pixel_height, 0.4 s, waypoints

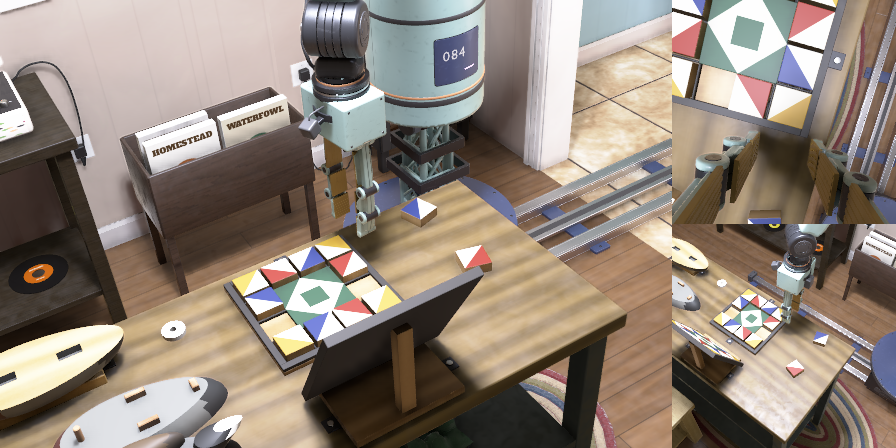R -50 865 1149, -1 100 -1, -59 1 80, 60. Camera 944, -6 61 79, 100 9 0

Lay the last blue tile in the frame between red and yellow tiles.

R409191065501484499500
